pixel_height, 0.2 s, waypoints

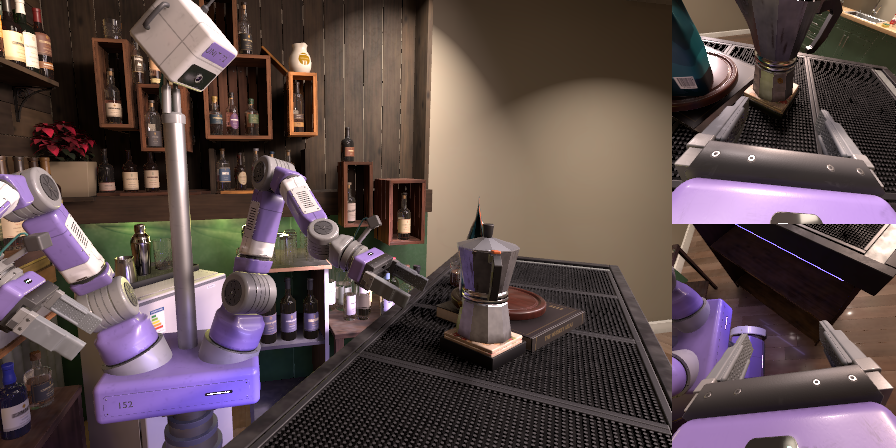R -398 258 591, 71 68 21, 32 -3 -95, 94. L 148 246 762, 80 38 -47, -52 3 -86, 94. Camera 360, 0 15 99, 100 1 0

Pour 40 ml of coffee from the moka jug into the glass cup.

R081333102500500500500 L422291117493486489500
